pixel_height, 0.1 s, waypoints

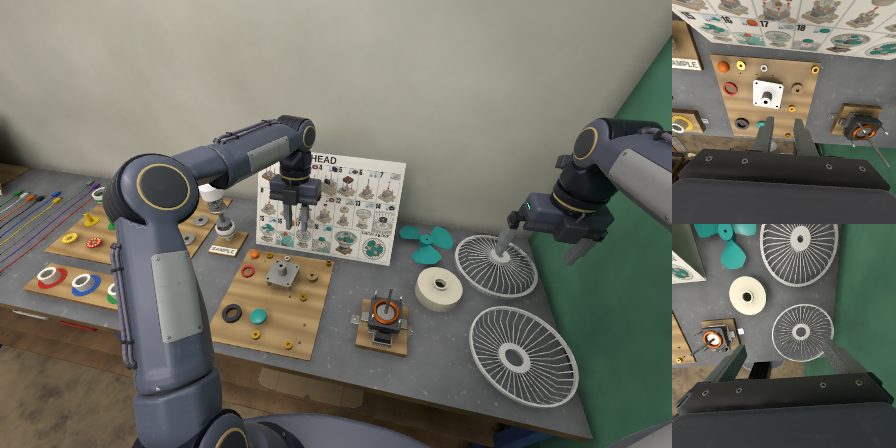R 371 428 347, 0 100 0, 98 0 -20, 110. L -97 519 508, -5 97 -25, 98 0 -21, 28. Base. Camera 712, 0 71 70, 100 0 0

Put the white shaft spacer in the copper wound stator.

R534252284500499500500 L286232132492500502500 B501500500
